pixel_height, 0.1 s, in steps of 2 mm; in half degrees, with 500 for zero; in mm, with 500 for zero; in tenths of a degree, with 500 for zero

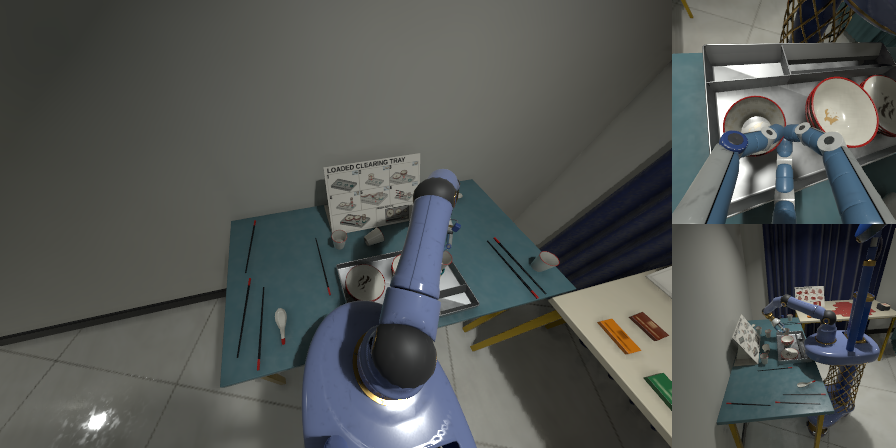R 364 721 436, -16 71 -69, -91 16 38, 0, tips 0 -8 145, 6 3 145, -5 3 145. Base. Camera 1600, 0 78 63, 100 0 0

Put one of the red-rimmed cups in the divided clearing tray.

R431255430501500500518t500519488i478487482m523486480 B500500500
